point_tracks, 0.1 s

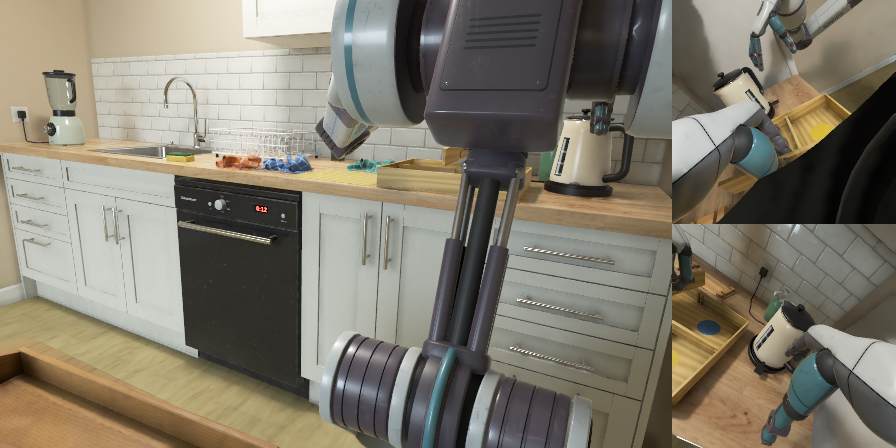R 653 -239 1079, -3 97 25, 48 -21 85, 119, tips 21 -14 152, 30 130 154, 6 130 155. L 392 -249 1341, -8 99 11, -87 -12 48, 2, tips 22 -45 153, 30 -67 155, 6 -68 154. Base. Camera 1128, 3 -97 -25
0: (606.9, 75.9, 1.048)
1: (599.1, 127.4, 1.020)
2: (597.0, 126.3, 1.138)
3: (0.021, -0.014, 0.152)
4: (0.030, 0.130, 0.154)
5: (0.006, 0.130, 0.155)
10: (466.2, 102.8, 1.328)
11: (458.4, 142.4, 1.347)
12: (465.7, 142.6, 1.336)
13: (0.022, -0.045, 0.153)
14: (0.030, -0.067, 0.155)
15: (0.006, -0.068, 0.154)
base: (0.000, 0.000, 0.000)

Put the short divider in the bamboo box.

0: (606.9, 75.9, 1.048)
1: (599.1, 127.4, 1.019)
2: (597.0, 126.2, 1.138)
10: (466.1, 104.4, 1.331)
11: (458.4, 143.7, 1.345)
12: (465.0, 143.9, 1.335)
13: (0.028, -0.073, 0.142)
14: (0.029, -0.046, 0.145)
15: (0.006, -0.062, 0.151)
